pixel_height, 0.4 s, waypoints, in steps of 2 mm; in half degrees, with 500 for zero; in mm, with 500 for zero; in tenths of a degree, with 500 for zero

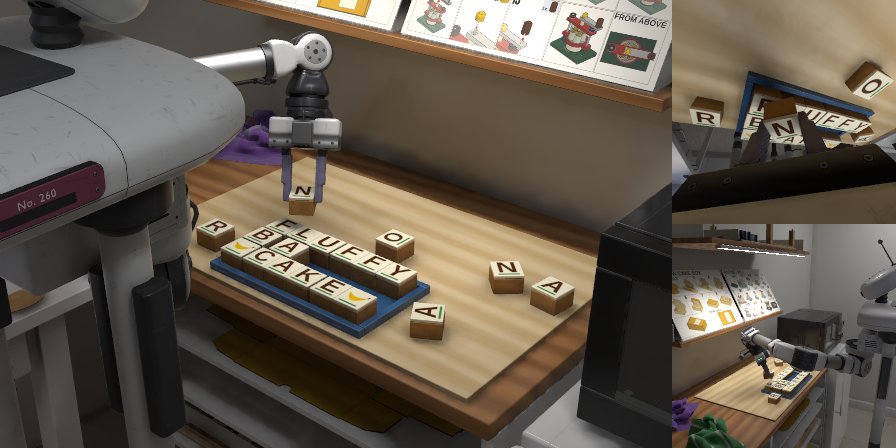R -54 676 1435, -4 90 -43, 99 0 -10, 39. Base. Camera 1624, 0 45 89, 100 0 0

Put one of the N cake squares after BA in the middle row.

R312220474499557501499 B500500500
